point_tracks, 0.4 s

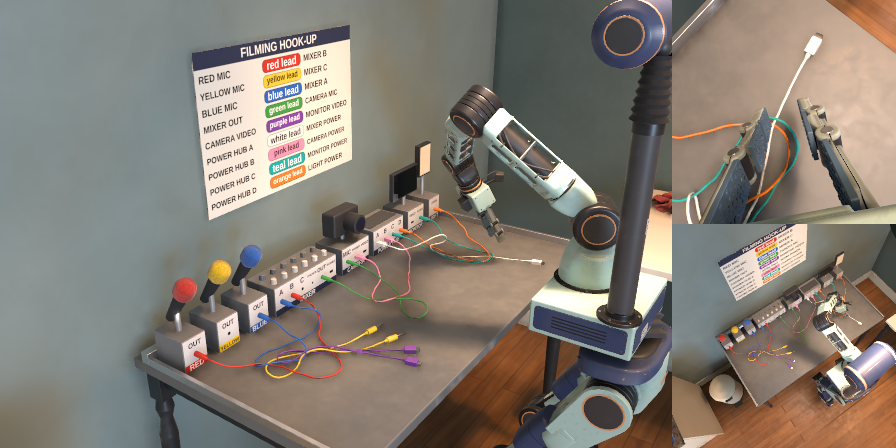R 467 24 1985, 48 71 51, 35 37 -86, 34. Base. Camera 899, -3 -92 -39
0: (478.6, 201.4, 1.925)
1: (489.0, 227.7, 2.009)
2: (499.1, 234.7, 1.962)
base: (0.000, 0.000, 0.000)

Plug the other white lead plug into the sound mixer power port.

0: (503.0, 202.1, 1.950)
1: (520.4, 232.1, 2.006)
2: (522.1, 239.6, 1.957)
